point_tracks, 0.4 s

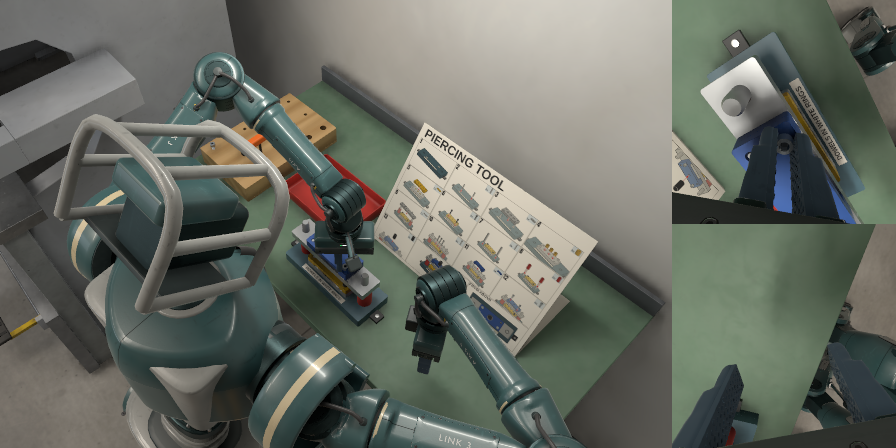R 166 224 1087, 3 60 80, -31 77 -56, 66. L 19 83 1225, 2 59 80, -100 -1 4, 12. Base. Camera 1160, -2 -60 -80
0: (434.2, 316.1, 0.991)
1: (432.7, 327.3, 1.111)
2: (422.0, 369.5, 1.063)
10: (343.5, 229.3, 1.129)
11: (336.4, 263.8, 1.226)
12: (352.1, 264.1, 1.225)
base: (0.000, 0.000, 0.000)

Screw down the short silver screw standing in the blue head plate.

0: (434.3, 316.1, 0.991)
1: (432.7, 327.3, 1.111)
2: (422.1, 369.6, 1.063)
10: (343.1, 228.8, 1.128)
11: (341.3, 260.5, 1.229)
12: (347.4, 267.0, 1.220)
